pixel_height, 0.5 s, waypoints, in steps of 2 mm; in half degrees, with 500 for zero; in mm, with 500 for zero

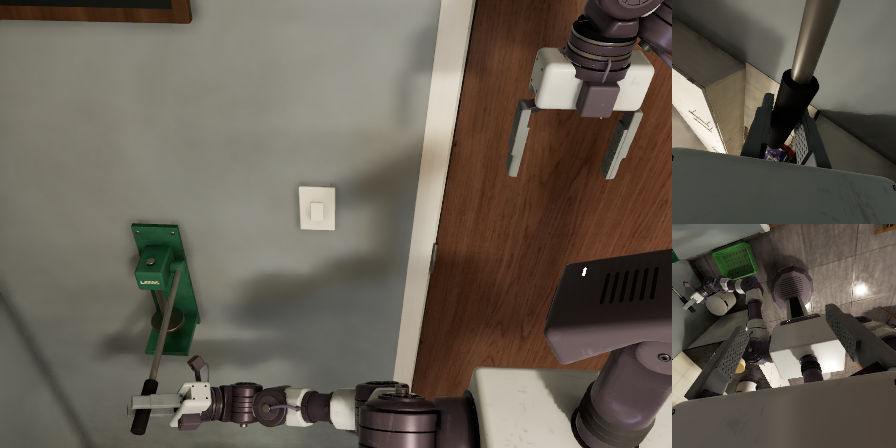R 273 424 572, 0 100 0, 100 0 -4, 104. L -374 977 573, -87 -41 -28, -45 89 8, 26. Camera 1999, 0 67 74, 100 -1 0

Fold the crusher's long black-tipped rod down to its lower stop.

R561164788500500500500 L130410500506500498474
